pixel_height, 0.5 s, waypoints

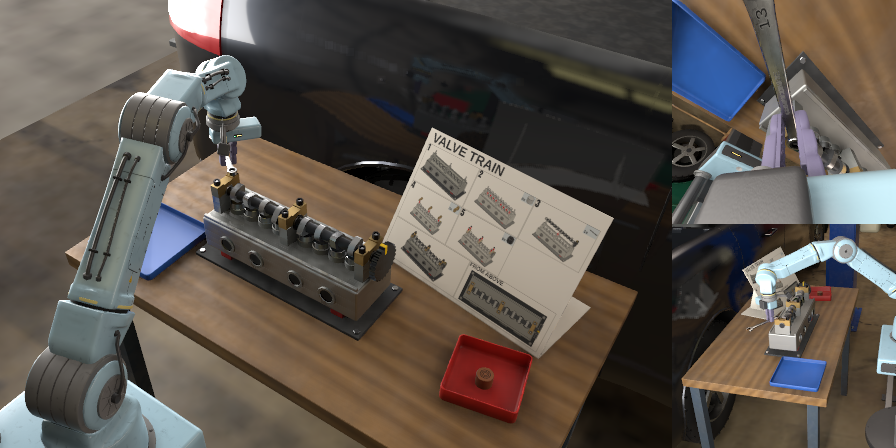R -244 840 1226, -6 100 -1, 94 6 35, 12. Base. Camera 1030, 0 64 77, 100 0 0

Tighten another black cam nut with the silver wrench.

R238157190501581501488 B500500500
